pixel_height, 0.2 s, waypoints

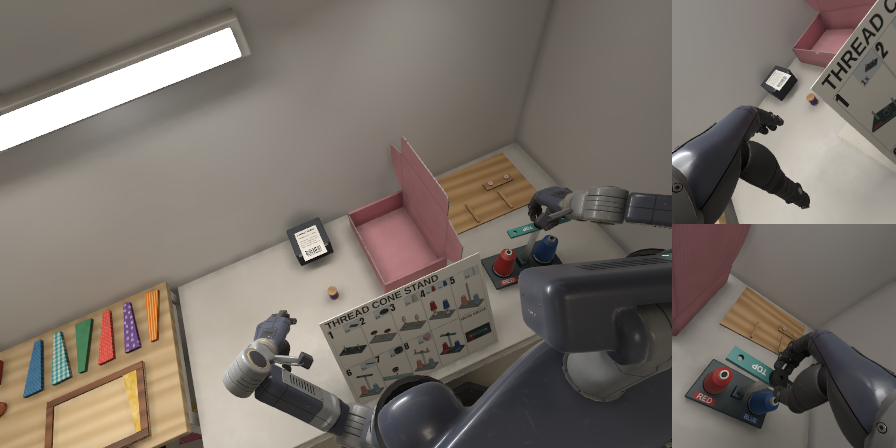R 363 911 563, 0 100 0, -24 0 97, 19, tips 10 29 124, 25 62 125, 6 64 125, -10 43 56, -22 41 51. L -280 933 293, 0 100 0, -1 0 -100, 96, tips 15 12 123, 21 -106 124, 4 -106 125, -13 -107 122, -28 -104 102. Base. Camera 1151, -15 82 55, 98 18 0

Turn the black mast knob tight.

R540220240500501500504t501499500i500503500m500503500r500500500l501499501 L289343218 B500500500
